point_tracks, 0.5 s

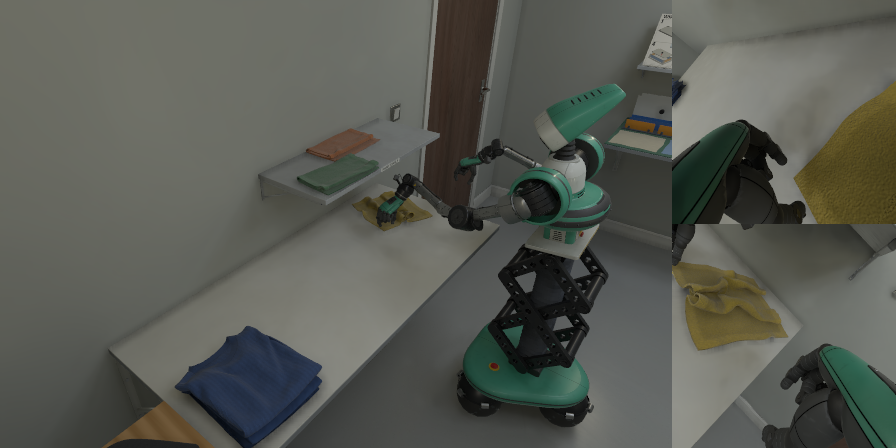R 596 -206 2240, -9 81 58, -90 -31 30, 28, tips 15 17 125, 15 76 125, 6 44 74, -10 40 66, -21 39 60. L 226 -5 2137, 2 85 53, 93 -21 30, 28, tips 15 -17 125, 15 -77 126, 6 -44 75, -10 -40 66, -22 -39 60. Base. Camera 1170, -2 -85 -53
0: (468.3, 156.4, 2.171)
1: (466.8, 180.6, 2.233)
2: (456.9, 177.6, 2.247)
3: (0.015, 0.017, 0.125)
4: (0.015, 0.076, 0.125)
5: (0.006, 0.044, 0.074)
6: (-0.010, 0.040, 0.066)
7: (-0.021, 0.039, 0.060)
10: (386.4, 198.5, 2.073)
11: (390.2, 220.7, 2.145)
12: (380.6, 223.0, 2.130)
13: (0.015, -0.017, 0.125)
14: (0.015, -0.077, 0.126)
15: (0.006, -0.044, 0.075)
16: (-0.010, -0.040, 0.066)
17: (-0.022, -0.039, 0.060)
base: (0.000, 0.000, 0.000)

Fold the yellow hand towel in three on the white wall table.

0: (468.3, 156.4, 2.171)
1: (466.8, 180.5, 2.233)
2: (456.9, 177.7, 2.247)
7: (-0.022, 0.039, 0.059)
10: (384.1, 199.6, 2.090)
11: (387.7, 221.4, 2.162)
12: (378.7, 224.1, 2.145)
16: (-0.010, -0.041, 0.066)
17: (-0.021, -0.039, 0.060)
